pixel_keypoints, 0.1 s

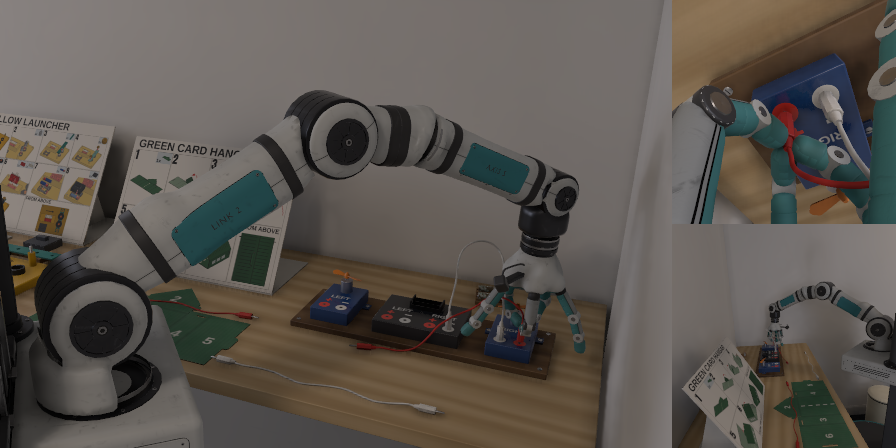R 319 180 1193, -6 92 38, 18 -36 91, 6, tips 0 -10 133, 95 -31 143, 8 10 133, -6 9 132, -89 -29 145. Base. Camera 617, 3 -94 -33

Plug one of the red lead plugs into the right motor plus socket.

R696567502684666504683657499t500512489i504498496m492489490r507490490l499500500 B500500500
